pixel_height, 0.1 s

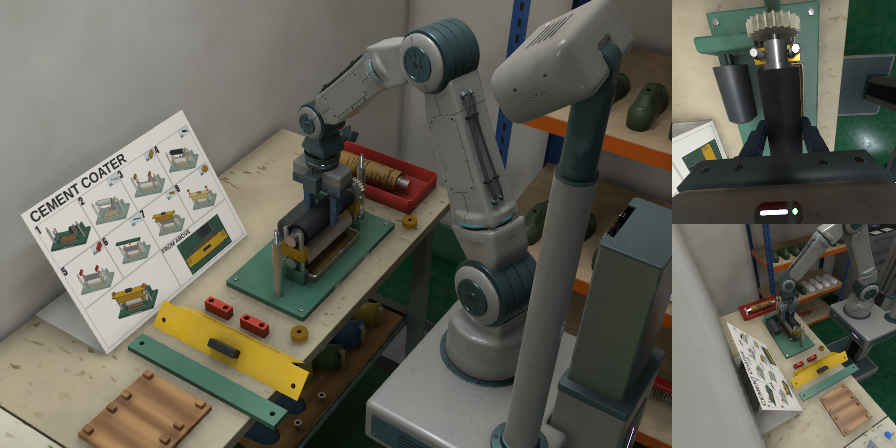R -21 1089 1407, 0 100 -2, 83 -1 -55, 47. Base. Camera 1208, 0 62 78, 100 -1 0

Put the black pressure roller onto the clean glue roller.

R322214114501500499487 B500500500
